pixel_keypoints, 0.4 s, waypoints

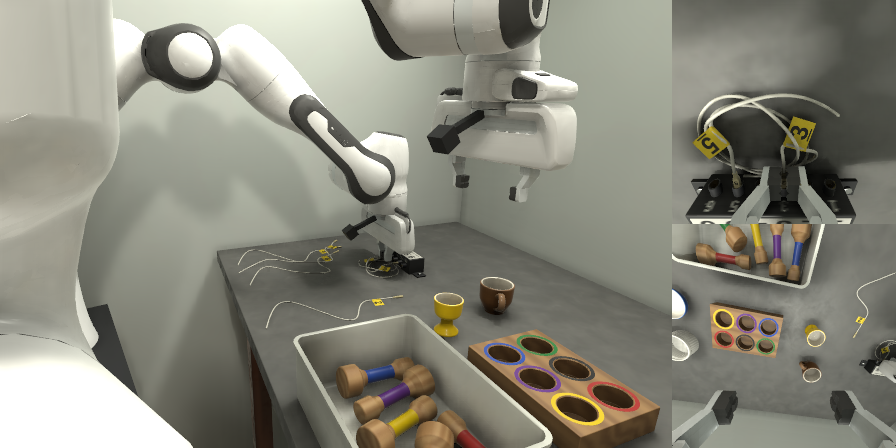R 206 -53 597, -1 96 29, -55 -25 80, 80. L 118 72 1055, 0 95 30, -37 -28 89, 4. Camera 404, 1 -96 -29

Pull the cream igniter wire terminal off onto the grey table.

R660302499 L544472494540543491543547497
